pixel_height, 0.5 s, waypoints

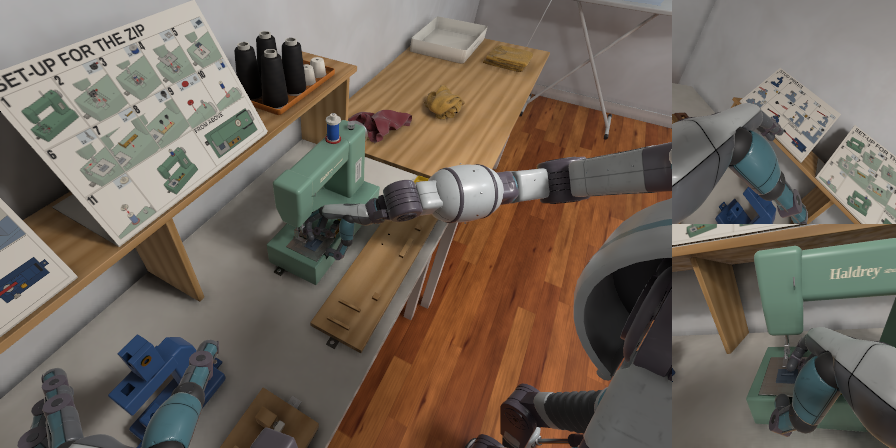R -36 776 662, -49 78 -40, -75 -14 65, 28, tips 24 25 134, 25 91 135, 9 56 79. L -201 395 168, -33 32 89, 95 9 31, 119, tips 21 13 152, 30 -130 154, 6 -130 154. Base. Camera 850, 1 72 69, 100 -1 0

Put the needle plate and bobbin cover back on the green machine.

R318252055500500500501t500500500i499502501m500500500 L134370455 B500500500
